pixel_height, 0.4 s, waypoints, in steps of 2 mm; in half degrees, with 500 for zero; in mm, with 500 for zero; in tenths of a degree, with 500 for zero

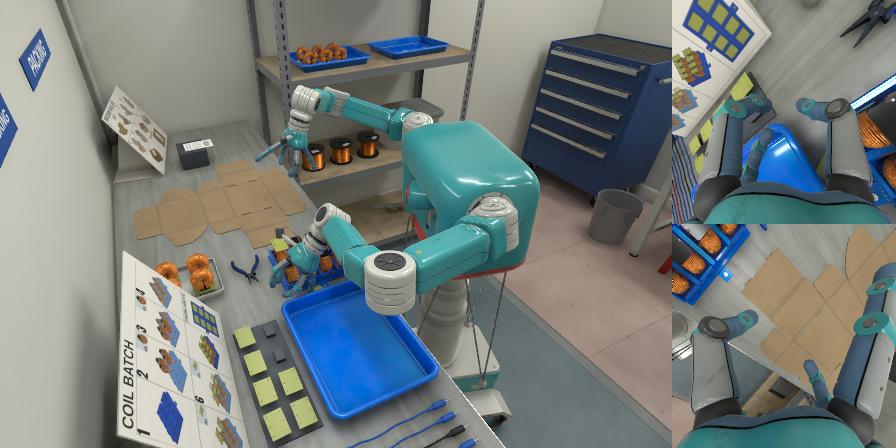R -168 597 1140, -34 93 -15, -41 0 91, 75, tips 0 -44 123, 96 0 108, 0 44 123, -96 0 108. L -153 734 757, -61 73 -29, -43 0 90, 40, tips 0 27 123, 26 0 123, 0 -26 123, -89 0 112. Base. Camera 1604, -1 58 81, 100 2 0

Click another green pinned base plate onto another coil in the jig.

R285166504500500500501t500500500i500500500m500500500r500500499 L282287432500500500501t500500500i500500500m500500500r497500499 B500500500
